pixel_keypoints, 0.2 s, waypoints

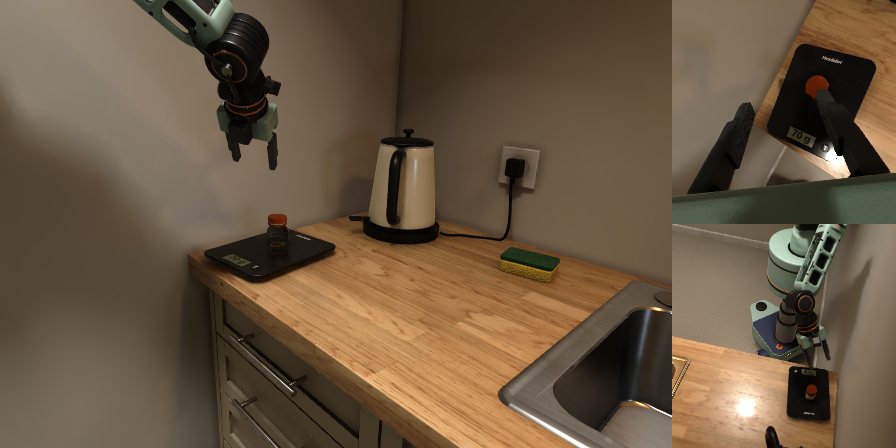R -149 -116 807, -5 55 83, 97 24 -10, 60. Camera 338, 3 -95 -31

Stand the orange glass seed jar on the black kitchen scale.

R411330496398397496439412496
